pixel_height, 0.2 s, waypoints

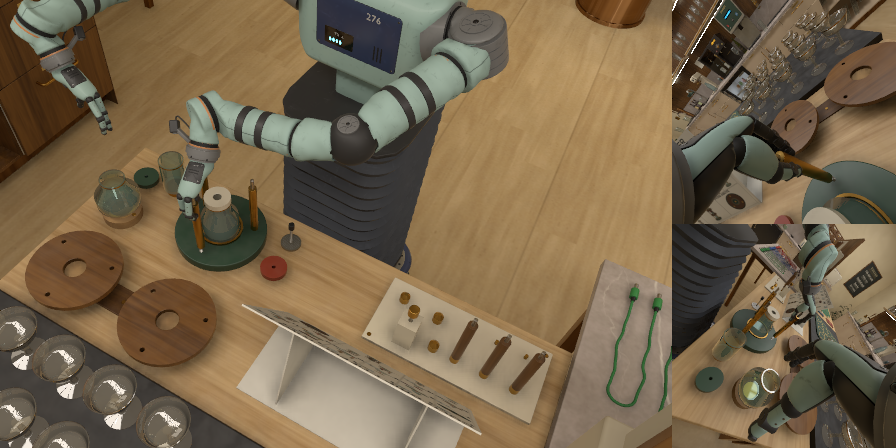R -445 880 938, 0 100 -1, 73 -1 -69, 81, tips 13 -10 103, 18 89 104, 3 90 105. L -215 945 751, 0 100 0, 24 0 97, 11, tips 13 -26 106, 17 -49 106, 4 -50 106. Base. Camera 1115, 6 79 61, 100 -8 0

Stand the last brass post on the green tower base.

R092115235t500500500 L192211164504500501489t500489497i500505498m500507497
